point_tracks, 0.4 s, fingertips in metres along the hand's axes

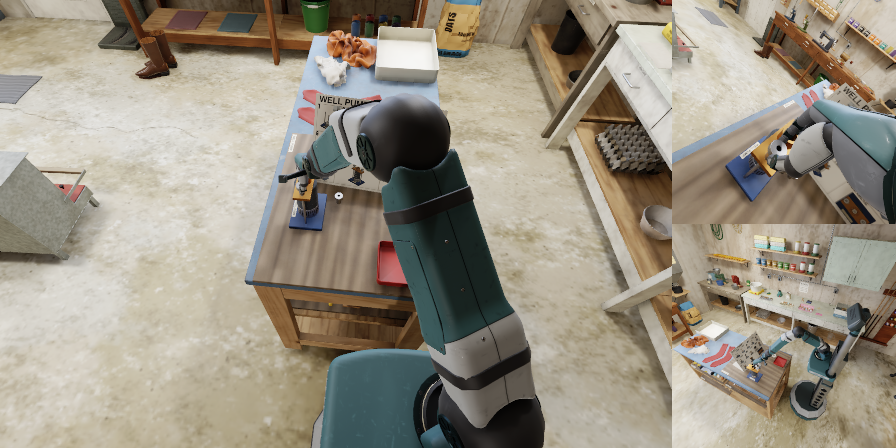R -97 -110 927, -16 57 81, -21 -82 54, 11, tips 16 28 124, 15 64 125, 7 44 68. Base. Head 6 56. Camera 925, 0 -56 -83
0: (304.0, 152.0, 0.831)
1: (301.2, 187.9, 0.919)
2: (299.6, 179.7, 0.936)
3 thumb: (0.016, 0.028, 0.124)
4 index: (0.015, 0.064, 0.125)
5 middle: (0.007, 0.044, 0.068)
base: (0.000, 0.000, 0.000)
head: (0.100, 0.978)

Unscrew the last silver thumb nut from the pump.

0: (285.5, 162.6, 0.816)
1: (302.3, 186.3, 0.923)
2: (297.4, 182.6, 0.930)
3 thumb: (0.016, 0.038, 0.122)
4 index: (0.017, 0.053, 0.122)
5 middle: (0.007, 0.044, 0.063)
head: (0.099, 0.977)
